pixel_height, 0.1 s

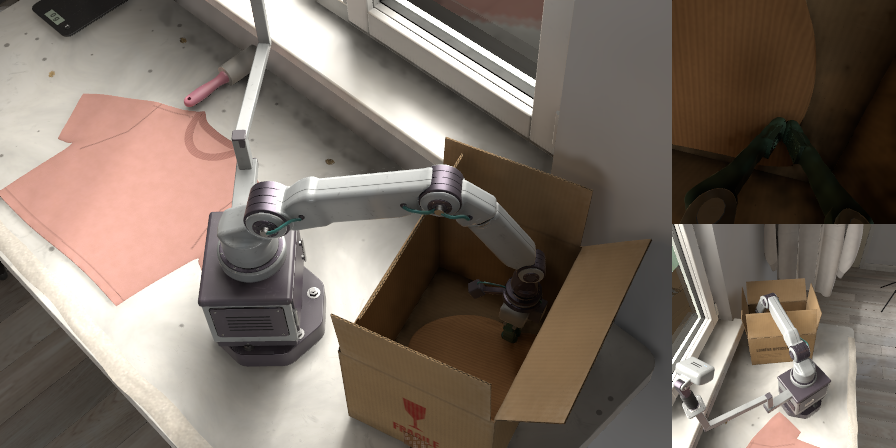R 189 1661 961, -10 99 -2, 49 7 87, 0. Camera 1685, -7 80 60, 100 8 0

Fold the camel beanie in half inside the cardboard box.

R509332021501500501501
